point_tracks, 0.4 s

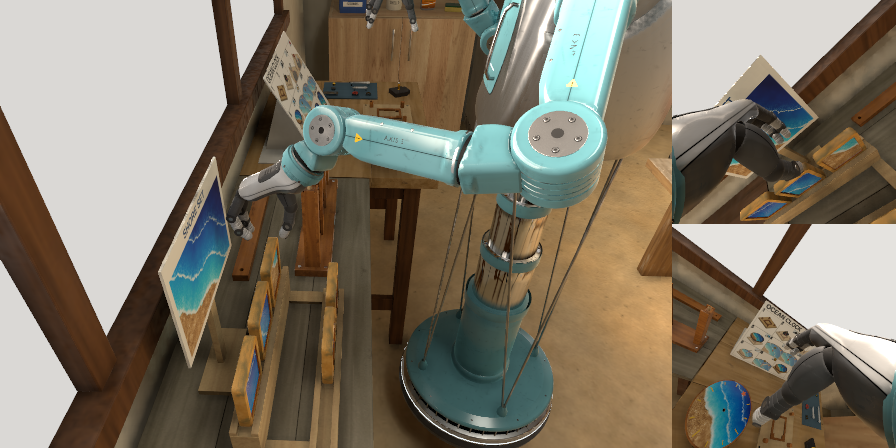R 144 -510 1246, 0 79 62, -96 -18 23, 96, tips 15 -12 123, 21 106 124, 4 106 125. L -114 9 796, -5 78 62, 100 7 -1, 42, tips 15 -18 124, 22 -75 125, 4 -75 126. Base. Camera 761, 0 -79 -62
0: (394.6, -27.8, 1.172)
1: (413.8, 25.9, 1.232)
2: (369.2, 22.1, 1.259)
3: (0.015, -0.012, 0.123)
4: (0.021, 0.106, 0.124)
5: (0.004, 0.106, 0.125)
10: (262.1, 165.8, 0.722)
11: (283.9, 229.9, 0.796)
12: (246.4, 227.2, 0.797)
13: (0.015, -0.018, 0.124)
14: (0.022, -0.075, 0.125)
15: (0.004, -0.075, 0.126)
base: (0.000, 0.000, 0.000)

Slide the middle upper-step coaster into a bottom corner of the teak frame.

0: (394.5, -27.8, 1.172)
1: (413.7, 25.8, 1.232)
2: (369.2, 22.1, 1.259)
10: (250.2, 219.6, 0.700)
11: (273.9, 280.3, 0.774)
12: (235.5, 277.7, 0.775)
